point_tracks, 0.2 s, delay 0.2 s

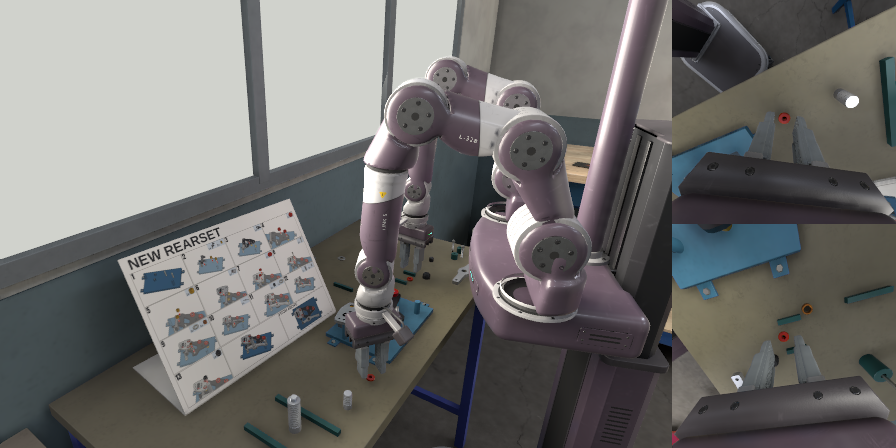R 207 112 1197, 0 92 39, -78 -25 58, 30. L 69 279 849, 0 92 39, -94 14 -32, 28. Base. Camera 623, 0 -92 -39
0: (413.2, 223.7, 1.150)
1: (418.0, 266.5, 1.183)
2: (402.2, 261.0, 1.212)
10: (372.2, 314.5, 0.802)
11: (359.2, 368.8, 0.841)
12: (381.5, 362.8, 0.856)
base: (0.000, 0.000, 0.000)

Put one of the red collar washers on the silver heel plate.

0: (413.2, 223.8, 1.151)
1: (418.0, 266.5, 1.183)
2: (402.1, 261.0, 1.212)
10: (371.5, 321.8, 0.808)
11: (358.5, 375.3, 0.848)
12: (380.6, 369.2, 0.863)
